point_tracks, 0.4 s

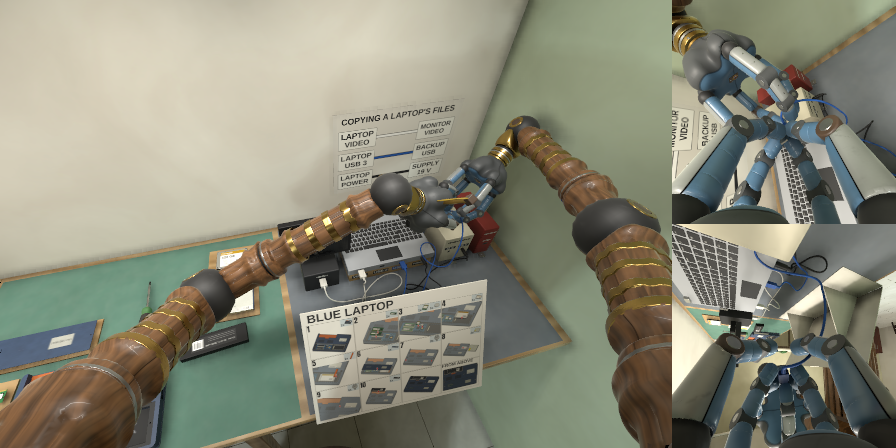R 320 -33 866, -64 76 10, 10 21 -97, 32, tips 0 -26 179, 25 0 179, 0 26 179, -26 0 179. L 281 -35 822, 62 8 78, 53 68 -50, 10, tips 0 15 177, 11 2 173, 0 -15 177, -12 1 176. Base. Camera 862, 0 -68 -74
0: (479.9, 177.5, 0.854)
1: (446.1, 209.5, 0.891)
2: (454.7, 212.7, 0.841)
3: (0.000, -0.026, 0.179)
4: (0.025, 0.000, 0.179)
5: (0.000, 0.026, 0.179)
6: (-0.026, 0.000, 0.179)
10: (423.5, 203.9, 0.728)
11: (445.8, 213.5, 0.814)
12: (437.7, 206.0, 0.829)
13: (0.000, 0.015, 0.177)
14: (0.011, 0.002, 0.173)
15: (0.000, -0.015, 0.177)
16: (-0.012, 0.001, 0.176)
base: (0.000, 0.000, 0.000)

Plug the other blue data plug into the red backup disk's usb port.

0: (479.7, 177.4, 0.854)
1: (446.0, 209.5, 0.891)
2: (454.5, 212.6, 0.841)
10: (423.8, 204.3, 0.728)
11: (444.8, 211.8, 0.817)
12: (438.8, 207.5, 0.827)
13: (0.000, 0.004, 0.170)
14: (0.009, 0.003, 0.172)
15: (-0.005, 0.002, 0.166)
16: (0.000, -0.001, 0.168)
